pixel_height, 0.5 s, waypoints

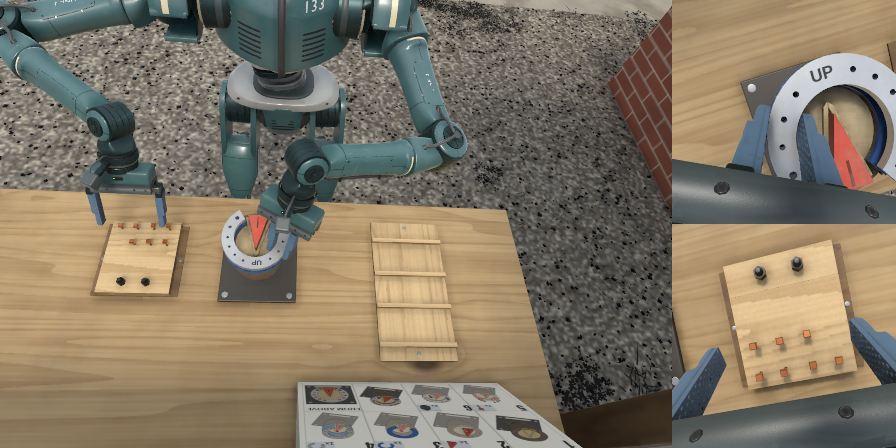R -333 792 457, 1 90 -43, -100 0 -3, 110. L -28 757 389, -20 93 -30, -88 -3 47, 25. Base. Camera 913, 9 85 51, 99 -11 0

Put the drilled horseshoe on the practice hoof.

R131218121 L279249149500500501475 B500500500
